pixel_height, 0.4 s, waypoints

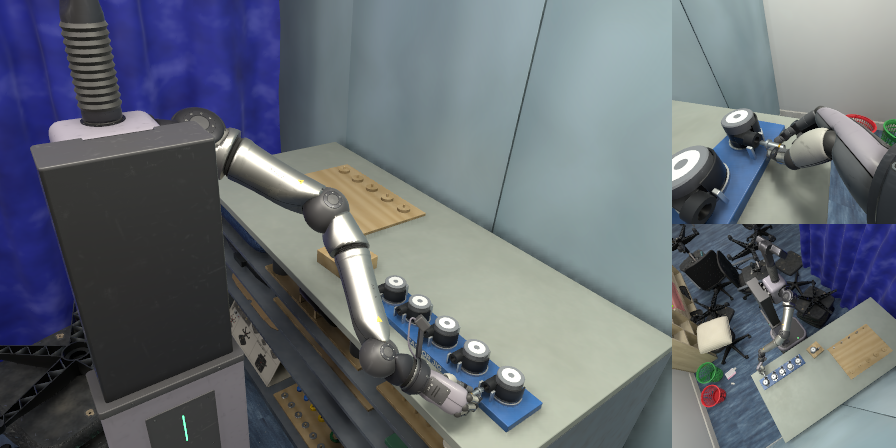R 279 717 622, 68 57 45, 56 0 -83, 1, tips 13 29 105, 13 48 106, 5 37 57, -9 35 50. Base. Camera 763, 2 51 86, 100 -4 0

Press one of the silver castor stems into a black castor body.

R480389047501499499499t501505499i501495498m500500500r500500500 B500500500
